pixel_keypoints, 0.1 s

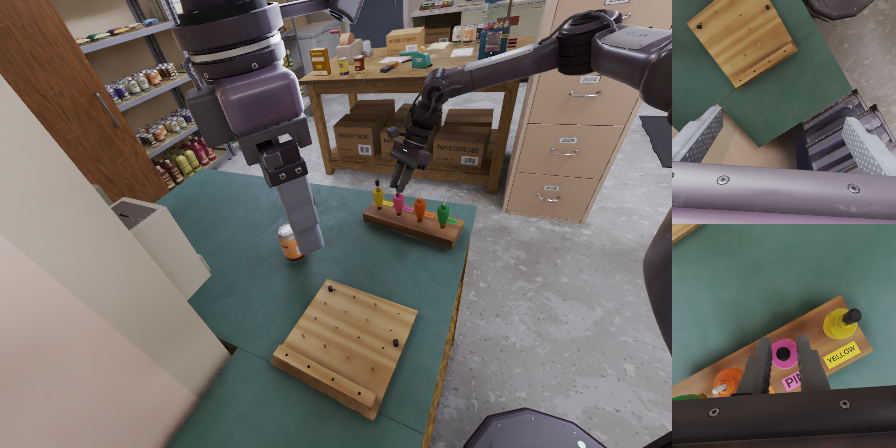R 180 -111 895, -29 86 42, -49 -51 71, 22. L -46 -21 292, 17 75 64, 39 55 -74, 110. Base. Camera 677, -17 -75 -64

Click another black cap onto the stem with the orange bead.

R576375483 L407264501474525500436423500 B500500500
